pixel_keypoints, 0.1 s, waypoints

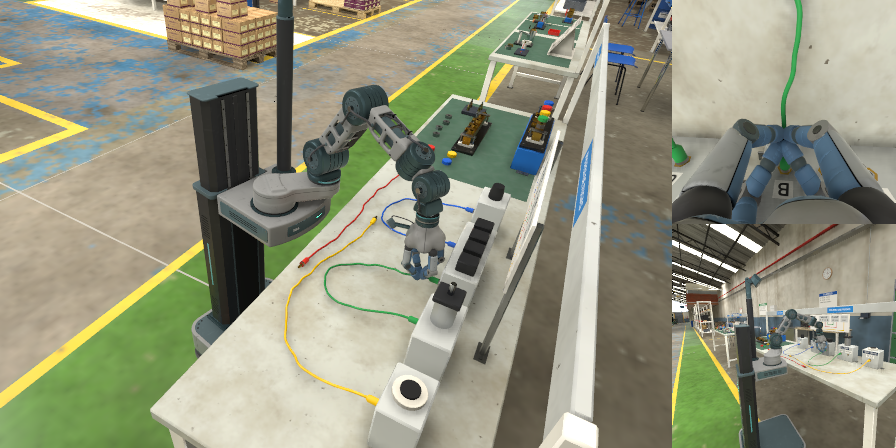R 235 136 1186, 1 87 48, 96 -15 25, 0, tips 0 -12 157, 11 0 157, 0 6 149, -10 0 151. Base. Camera 866, 8 -80 -60

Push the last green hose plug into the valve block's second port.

R588516500578574498589570501t500488500i512500499m500518507r486500506 B500500500
